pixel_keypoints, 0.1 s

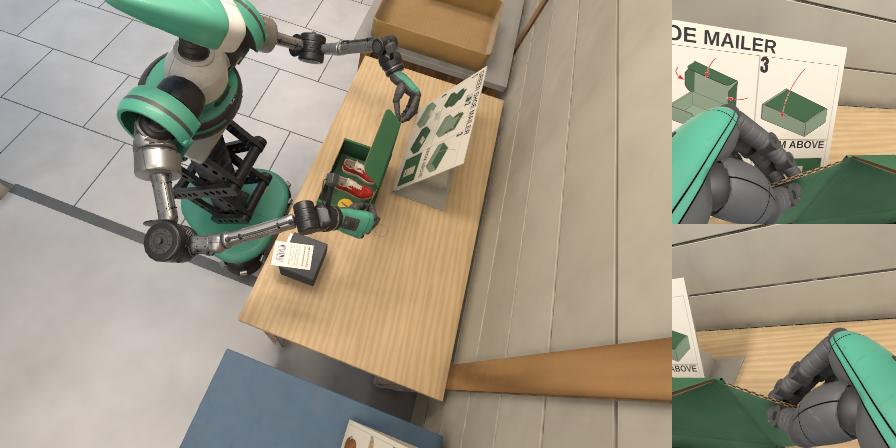R 89 -45 937, 30 -33 89, 88 45 -13, 0, tips 15 39 124, 20 52 126, 4 53 125, -12 53 122, -28 49 109. L 206 -331 1079, -22 94 26, -97 -23 3, 0, tips 15 -38 124, 22 -51 125, 4 -52 125, -13 -52 122, -28 -50 109. Base. Camera 1840, 8 -42 -91

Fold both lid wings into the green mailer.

R513488507525468505531473504t502518493i499489496m500496499r500497499l500501500 L567280500557340499563341500t502486494i499507497m500505498r501504498l500499500 B500500500
